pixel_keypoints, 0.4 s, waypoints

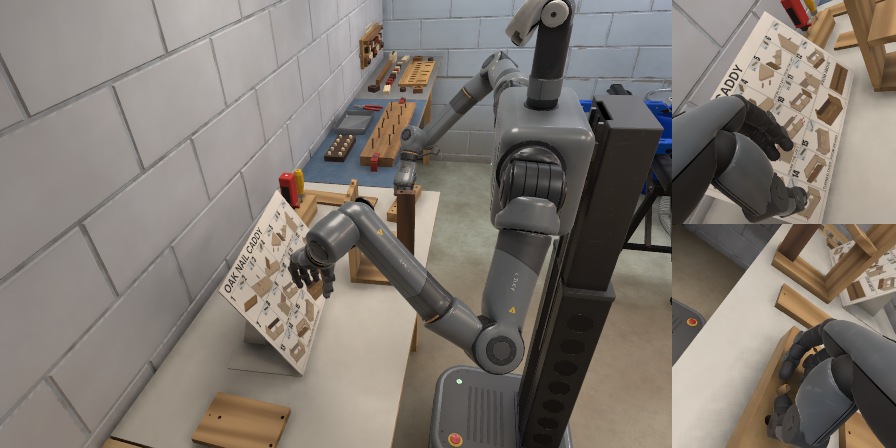R 257 -88 1602, 8 83 56, -43 53 -73, 7, tips 17 30 108, 25 62 109, 6 44 74, -13 40 66. L -37 132 973, 8 82 57, 56 43 -71, 41, tips 17 -18 123, 26 -75 125, 6 -75 125, -15 -75 121. Base. Camera 892, -8 -82 -57

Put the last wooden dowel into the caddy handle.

R570419501571461498569465503t500504499i500495500m500501499r500500499 L476523500491601498474577502t500501500i500500500m500500500r500500500 B500500500
